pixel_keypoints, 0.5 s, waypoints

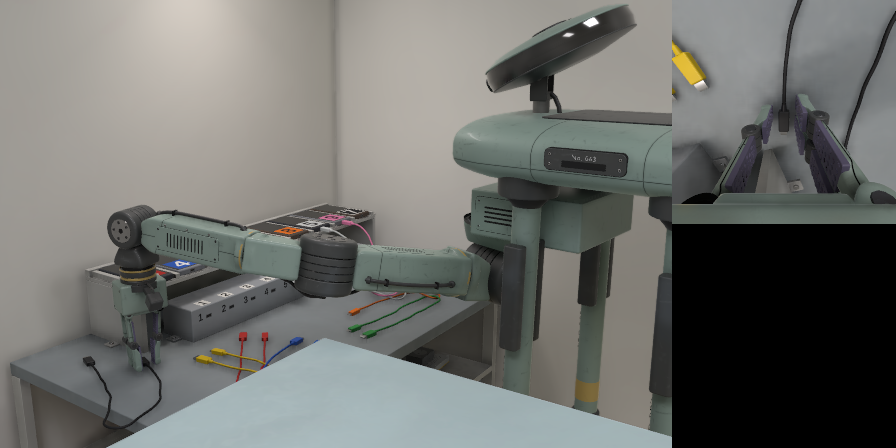R -351 243 1362, 2 97 23, -82 15 -55, 26. Base. Camera 570, -2 -97 -23

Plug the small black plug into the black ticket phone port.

R305603499315693495305698505 B500500500
